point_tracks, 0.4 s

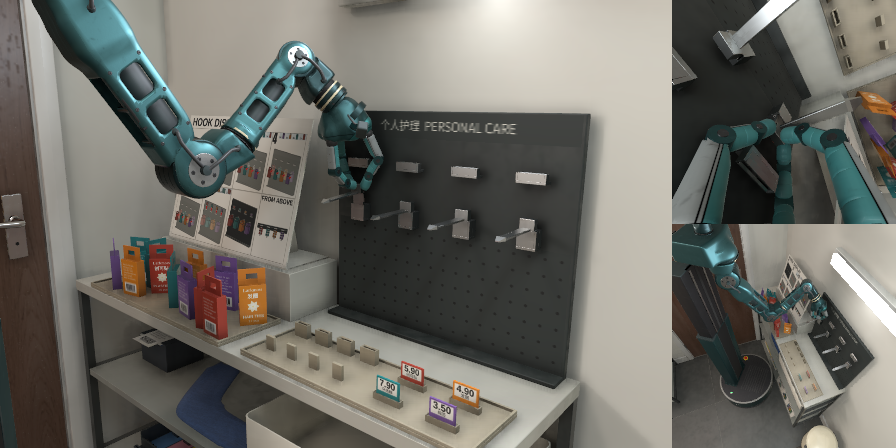R 33 -75 1062, 17 91 38, -97 8 23, 13, tips 0 -20 151, 4 2 145, -18 10 151. Base. Camera 427, 0 -98 -21
0: (342.3, 120.6, 1.017)
1: (361.4, 182.1, 1.059)
2: (344.1, 183.9, 1.066)
3: (0.000, -0.020, 0.151)
4: (0.004, 0.002, 0.145)
5: (-0.018, 0.010, 0.151)
base: (0.000, 0.000, 0.000)

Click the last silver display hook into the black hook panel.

0: (342.7, 120.8, 1.019)
1: (358.0, 182.7, 1.062)
2: (347.6, 183.8, 1.066)
3: (0.000, -0.010, 0.146)
4: (0.004, 0.002, 0.146)
5: (-0.005, 0.001, 0.144)
